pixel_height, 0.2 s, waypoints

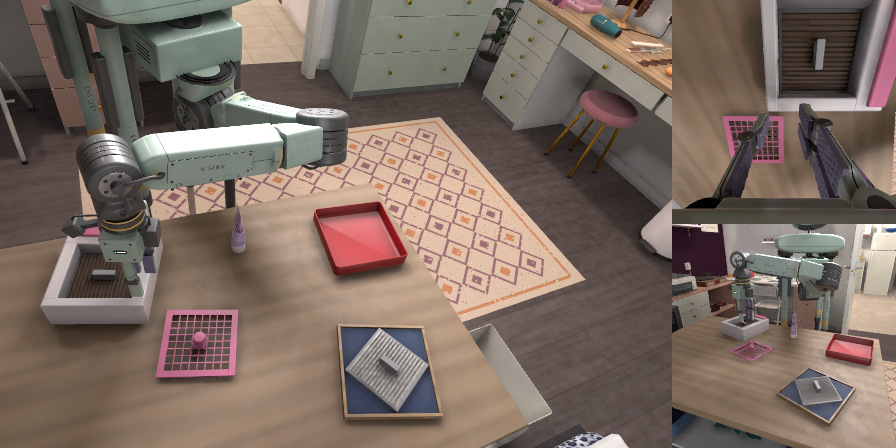R -232 674 449, 0 100 0, -9 0 100, 37. Base. Camera 790, 12 73 67, 99 -16 0

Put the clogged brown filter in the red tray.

R113257130501499501500 B500500500
